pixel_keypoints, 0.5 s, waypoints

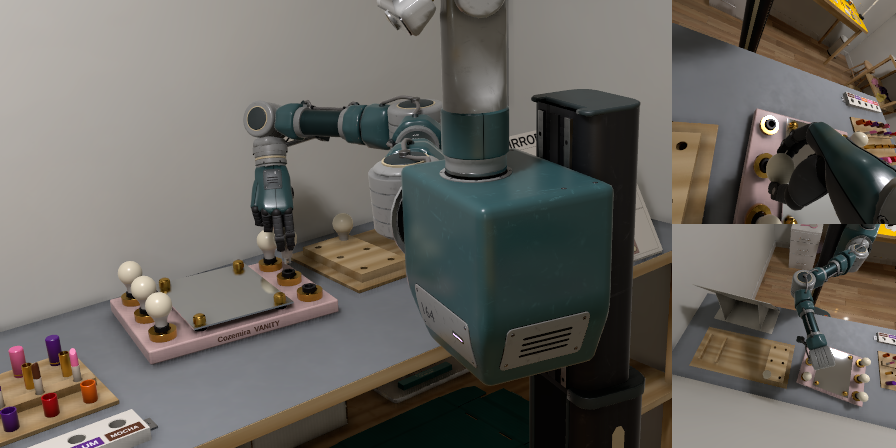R -96 25 1672, 5 84 55, 6 54 -84, 37, tips 15 20 124, 24 71 125, 6 72 126, -10 43 56, -22 42 51. Base. Camera 677, -7 -94 -32

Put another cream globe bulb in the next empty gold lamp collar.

R444449501450520497450539505t501515497i500494499m500493498r500500500l501500500 B500500500
